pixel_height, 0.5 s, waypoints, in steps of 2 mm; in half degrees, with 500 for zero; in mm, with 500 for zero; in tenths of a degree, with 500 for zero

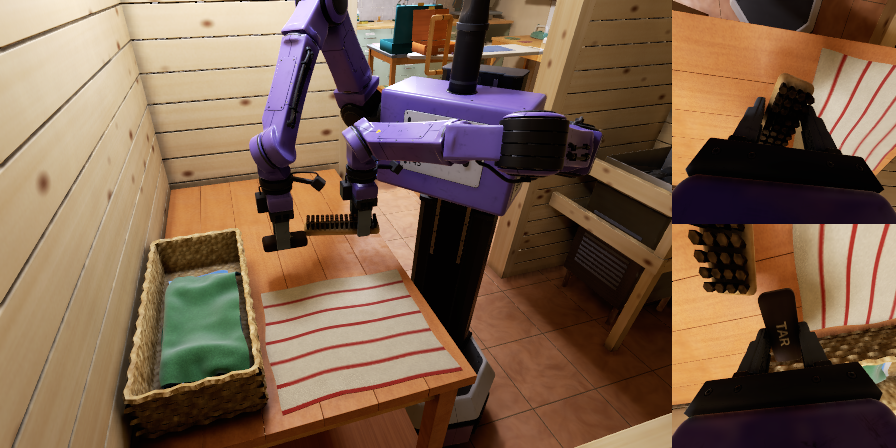R -124 500 718, 0 100 -1, 28 -1 -96, 41. L 55 504 781, 0 100 1, 24 1 -97, 52. Base. Camera 1418, 0 54 84, 100 0 0

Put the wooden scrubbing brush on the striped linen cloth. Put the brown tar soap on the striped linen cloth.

R280235459502498500490 L358224457499493500490 B500500499
